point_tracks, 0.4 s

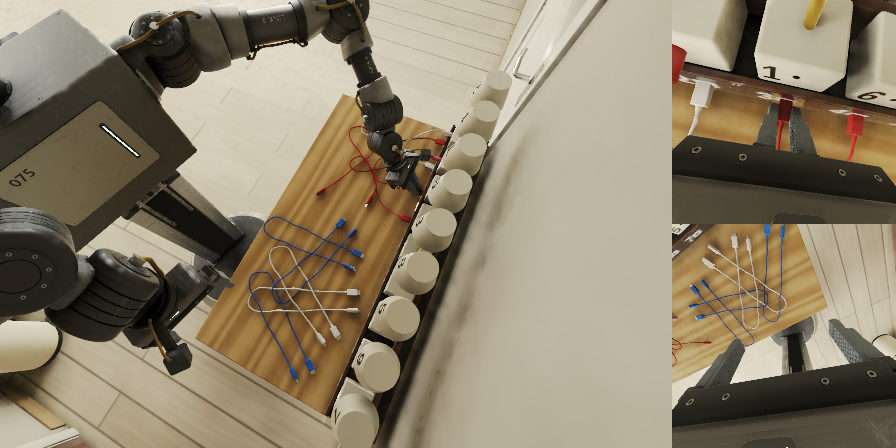R -231 145 509, 5 34 94, -67 71 -23, 110. L 248 -108 924, 58 51 64, -45 85 -28, 16. Camera 1728, -4 -34 -94
0: (156.7, 301.0, 0.397)
1: (228.0, 279.3, 0.524)
2: (169.0, 338.4, 0.495)
10: (398.1, 163.1, 0.848)
11: (413.1, 192.7, 0.919)
12: (417.4, 183.3, 0.930)

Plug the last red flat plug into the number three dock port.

0: (158.3, 302.2, 0.397)
1: (229.2, 280.2, 0.524)
2: (170.2, 339.2, 0.495)
10: (398.2, 163.7, 0.849)
11: (412.9, 194.8, 0.918)
12: (418.6, 182.4, 0.931)
